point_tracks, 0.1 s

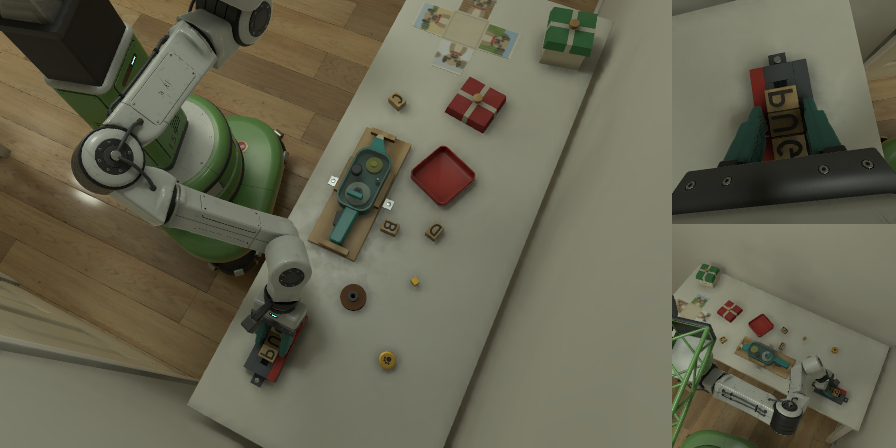R -129 241 1122, -20 76 62, -89 -40 21, 45. Base. Camera 1165, -7 -33 -94
0: (279.7, 301.7, 1.048)
1: (285.7, 348.4, 1.116)
2: (258.1, 334.2, 1.129)
base: (0.000, 0.000, 0.000)

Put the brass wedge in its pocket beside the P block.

0: (280.7, 298.7, 1.031)
1: (286.5, 346.3, 1.099)
2: (258.6, 331.7, 1.112)
